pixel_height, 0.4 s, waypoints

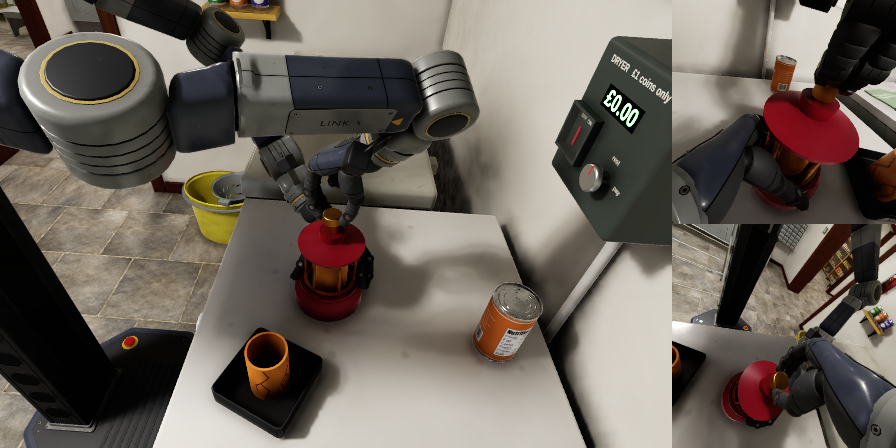R 14 370 444, 0 100 0, -79 0 61, 23, tips 15 28 123, 24 66 125, 6 65 125, -10 40 63, -21 40 57. L 16 517 448, -8 64 -76, -100 -1 9, 96, tips 16 13 123, 21 -101 125, 5 -108 125, -12 -105 122, -28 -97 106. Base. Camera 556, 3 66 75, 100 -5 0

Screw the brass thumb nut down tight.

R332214185500573500485t502515496i499493498m500493497r500500497l500500497 L329278036500500499491t493479504i500511502m500514502r501505501
